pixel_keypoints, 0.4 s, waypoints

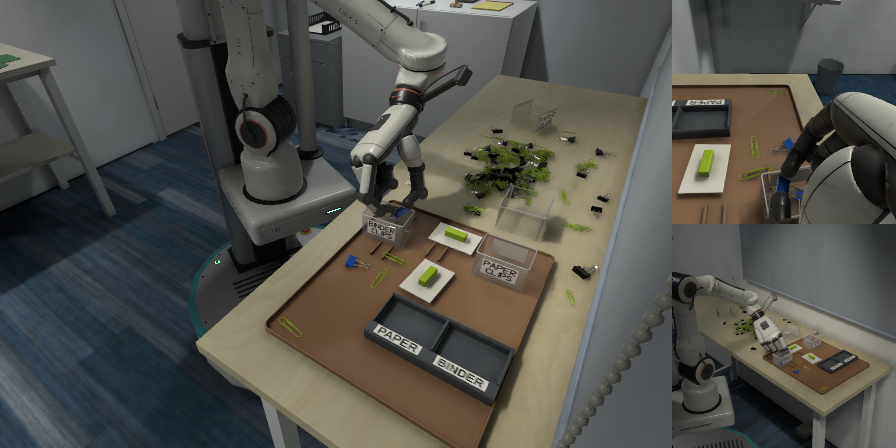R 115 -19 734, 25 95 21, -87 31 -37, 8, tips 25 45 155, 25 85 157, 9 63 89, -15 61 80, -31 60 72. Camera 507, -3 -78 -62

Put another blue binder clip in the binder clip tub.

R547388503566482502557488507t500504498i501496498m500501500r500500500l501500500
